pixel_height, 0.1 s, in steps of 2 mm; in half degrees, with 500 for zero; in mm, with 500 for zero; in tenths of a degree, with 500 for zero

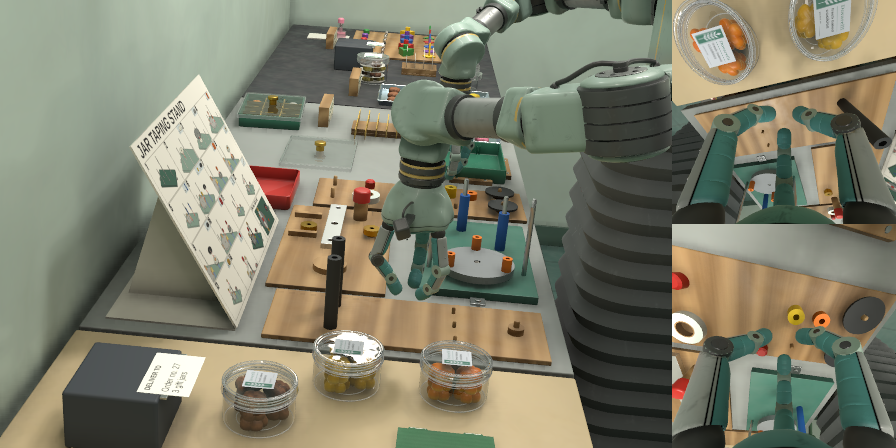R 253 608 1813, 0 100 0, 92 -1 -40, 32, tips 0 -24 146, 21 12 146, -20 12 146. L 137 572 1203, 0 100 0, -98 0 -21, 23, tips 0 20 146, 17 -10 146, -17 -10 146. Base. Camera 1462, 2 38 93, 100 -6 0

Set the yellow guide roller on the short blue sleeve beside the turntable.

R452172419500493500500t500501500i499500500m500500500 L410283445t500500500i500500500m501500500 B500500500
